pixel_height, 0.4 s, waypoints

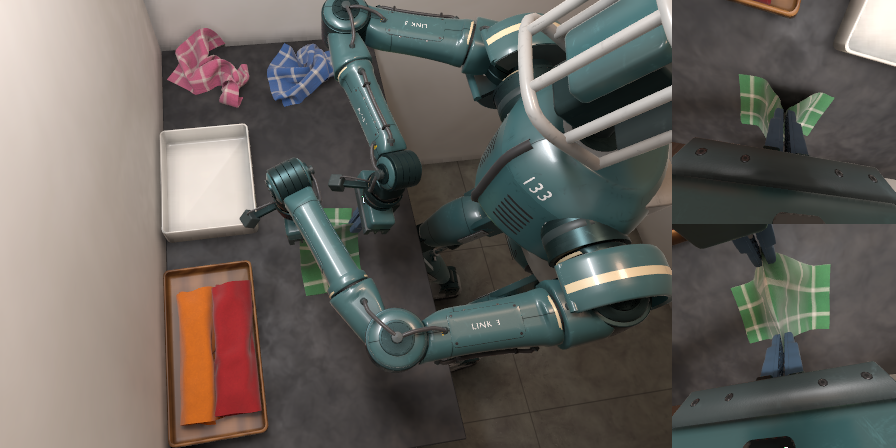R 96 945 433, -26 97 -4, -16 0 99, 4. L -10 943 414, 11 99 1, -16 1 99, 4. Camera 1063, 5 91 42, 100 -6 0

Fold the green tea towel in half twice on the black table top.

R358227145498500497499 L304234146498500499502
